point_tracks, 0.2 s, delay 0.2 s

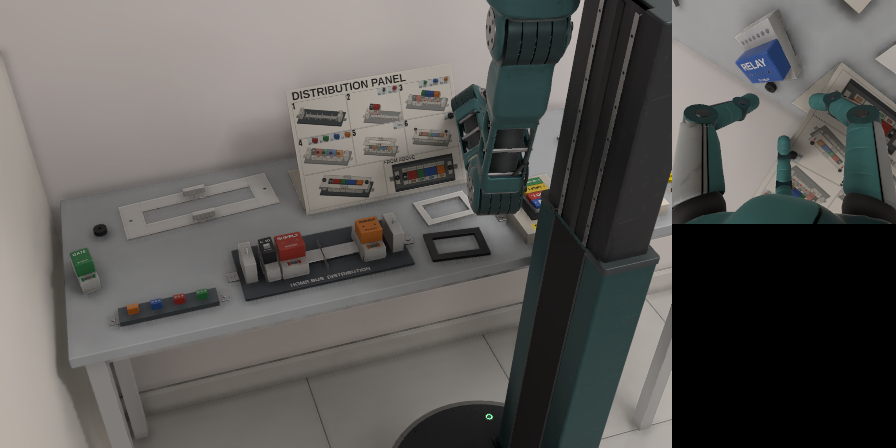R 332 -209 1867, -3 21 98, -96 26 -9, 67, tips 0 -42 152, 36 21 152, -36 21 152. Base. Camera 1159, -2 -77 -64
0: (491.1, 114.0, 1.750)
1: (497.4, 127.2, 1.871)
2: (461.6, 136.5, 1.863)
3: (0.000, -0.042, 0.152)
4: (0.036, 0.021, 0.152)
5: (-0.036, 0.021, 0.152)
base: (0.000, 0.000, 0.000)

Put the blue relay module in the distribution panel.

0: (494.7, 107.3, 1.776)
1: (503.0, 113.7, 1.896)
2: (477.1, 139.3, 1.888)
3: (0.000, -0.041, 0.152)
4: (0.036, 0.021, 0.153)
